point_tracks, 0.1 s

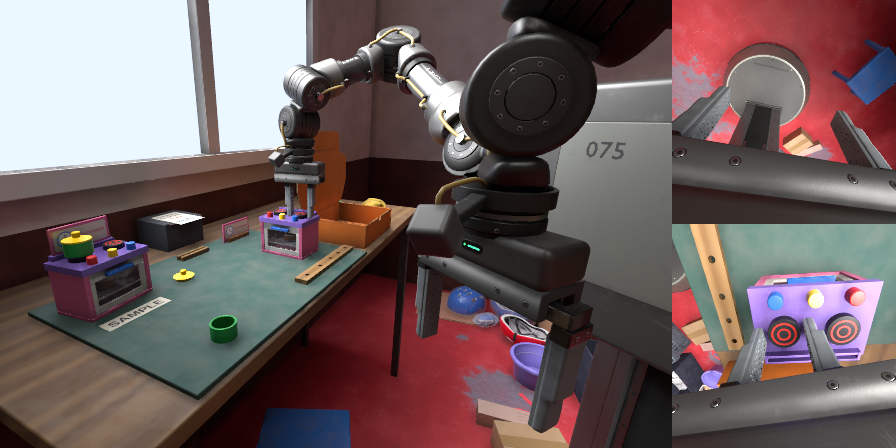R -87 -30 832, -2 96 28, -96 -10 27, 41. L 120 116 292, -2 96 28, -46 -26 85, 110. Camera 1122, 2 -96 -28
0: (298.9, 160.9, 0.798)
1: (311.3, 211.7, 0.823)
2: (288.0, 209.6, 0.840)
10: (496.1, 224.2, 0.258)
11: (423.6, 320.7, 0.347)
12: (550.9, 414.8, 0.236)

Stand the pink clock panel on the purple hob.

0: (295.4, 152.7, 0.798)
1: (307.9, 203.8, 0.823)
2: (284.7, 201.8, 0.840)
10: (496.6, 224.5, 0.258)
11: (423.9, 320.9, 0.347)
12: (551.3, 415.1, 0.236)
